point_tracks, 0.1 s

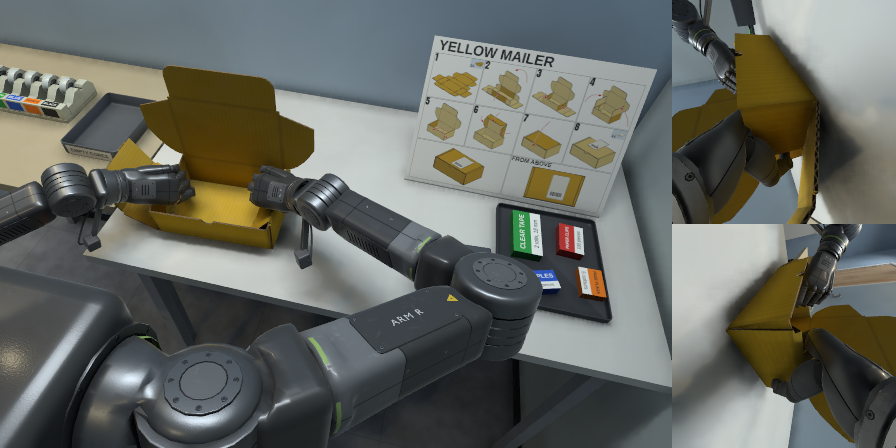R -116 -53 909, 3 -6 100, -98 -20 1, 37, tips 15 26 124, 20 81 126, 4 74 126, -12 71 121, -28 72 109. L -323 -82 935, 13 -28 95, -98 -15 9, 0, tips 18 -38 106, 19 -52 109, 6 -45 62, -10 -43 56, -22 -42 51. Base. Camera 712, 3 -64 -77
0: (267.0, 197.0, 0.790)
1: (291.3, 199.7, 0.909)
2: (263.9, 194.0, 0.910)
3: (0.015, 0.026, 0.124)
4: (0.020, 0.081, 0.126)
5: (0.004, 0.074, 0.126)
6: (-0.012, 0.071, 0.121)
7: (-0.028, 0.072, 0.109)
10: (150.0, 196.7, 0.821)
11: (175.5, 183.0, 0.936)
12: (184.6, 184.4, 0.934)
13: (0.018, -0.038, 0.106)
14: (0.019, -0.052, 0.109)
15: (0.006, -0.045, 0.062)
16: (-0.010, -0.043, 0.056)
17: (-0.022, -0.042, 0.051)
base: (0.000, 0.000, 0.000)

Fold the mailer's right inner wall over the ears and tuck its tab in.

0: (267.3, 196.8, 0.793)
1: (293.0, 200.8, 0.912)
2: (263.1, 194.5, 0.914)
3: (0.015, 0.020, 0.124)
4: (0.021, 0.084, 0.126)
5: (0.004, 0.076, 0.125)
6: (-0.012, 0.076, 0.121)
7: (-0.028, 0.078, 0.109)
10: (151.1, 199.3, 0.828)
11: (176.1, 184.9, 0.943)
12: (185.3, 186.3, 0.941)
13: (0.020, -0.048, 0.100)
14: (0.020, -0.045, 0.106)
15: (0.006, -0.044, 0.063)
16: (-0.010, -0.042, 0.056)
